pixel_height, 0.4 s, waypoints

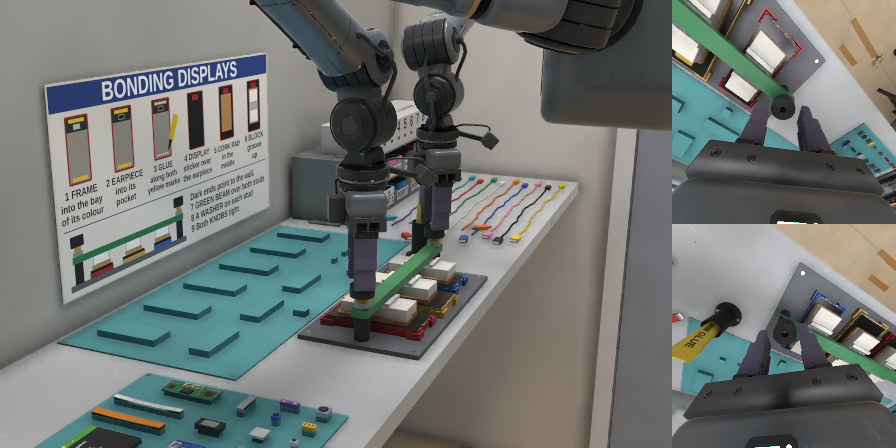R 165 382 1408, 0 100 0, 26 0 -97, 41. L 35 382 1116, 0 100 0, 13 0 -99, 41. Base. Camera 476, 0 27 96, 100 0 0

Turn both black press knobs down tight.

R441172165500500500519 L351229166500500500519 B500500500
